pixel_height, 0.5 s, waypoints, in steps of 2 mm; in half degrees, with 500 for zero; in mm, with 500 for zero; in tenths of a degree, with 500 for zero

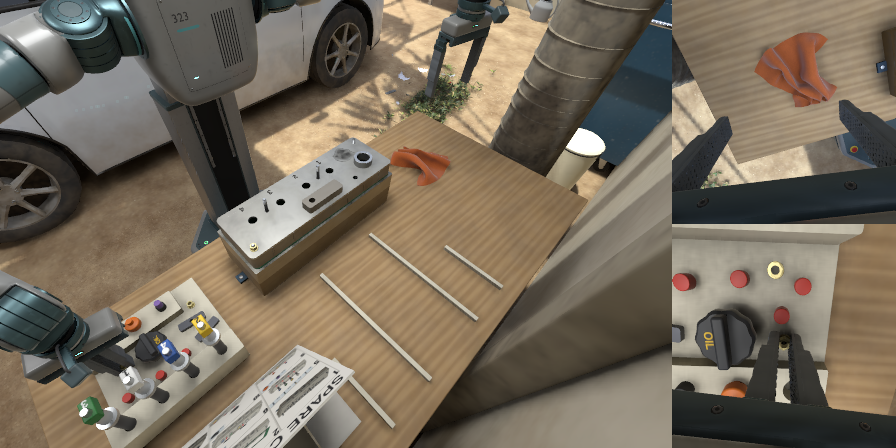R -422 681 161, -1 100 1, -79 0 -61, 12. L 314 442 828, 0 100 0, -83 0 -56, 128. Base. Camera 1482, 1 79 61, 100 -1 0

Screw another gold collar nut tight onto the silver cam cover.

R106357427500500500488 L447083520500500500500 B500500500
